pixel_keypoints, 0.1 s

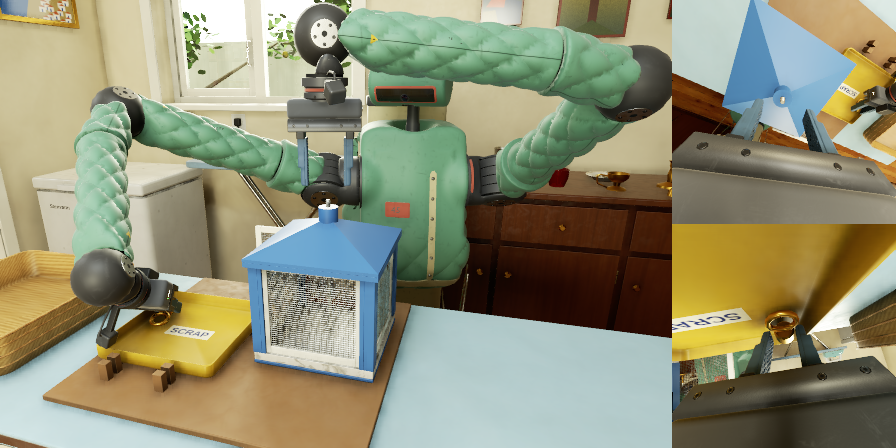R -330 160 887, 12 38 92, -99 -3 14, 32. L -16 -74 725, 1 95 30, -100 0 4, 56. Camera 455, -1 -95 -30

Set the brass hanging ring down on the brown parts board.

R298599499335622502325621497 L488313500466429500513429500
